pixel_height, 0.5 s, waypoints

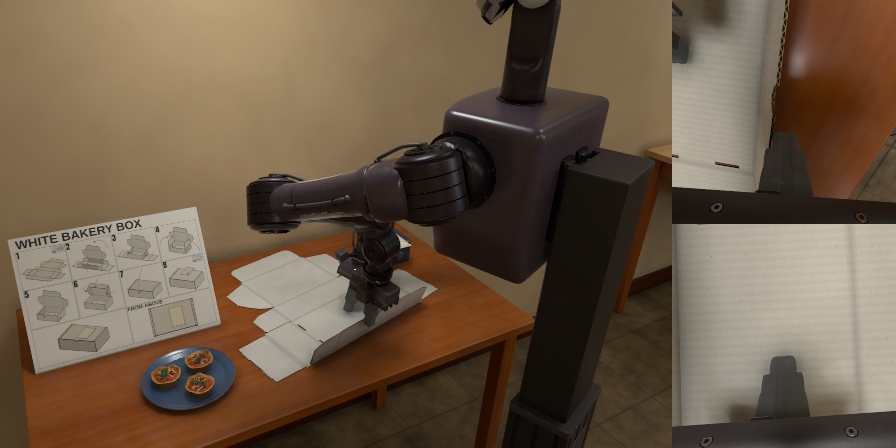R 52 858 1246, -26 94 -24, -71 -2 71, 0. L 96 802 1110, -7 99 8, 70 11 -70, 0. Base. Camera 876, 1 44 90, 100 -2 0

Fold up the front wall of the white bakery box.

R350310007499501496501 L343320055488500489501 B501499500
